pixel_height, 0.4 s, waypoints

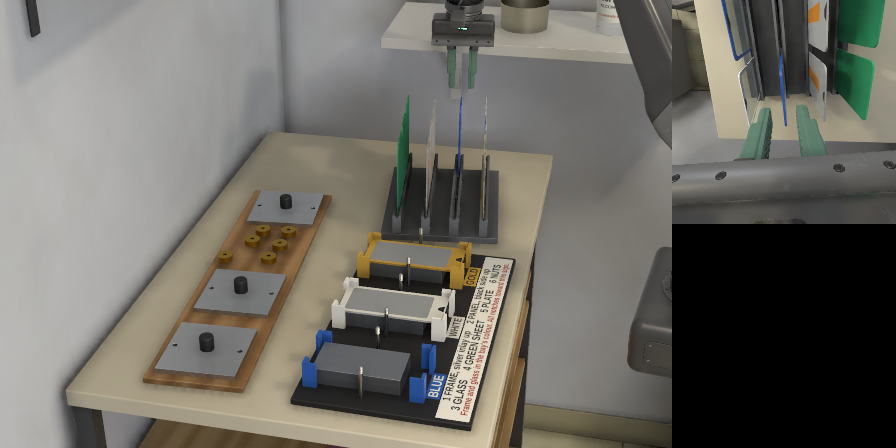R 215 733 1942, 0 100 0, -99 0 14, 24. Base. Camera 948, -1 47 88, 100 2 0

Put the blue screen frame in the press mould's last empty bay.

R460105166500500500500
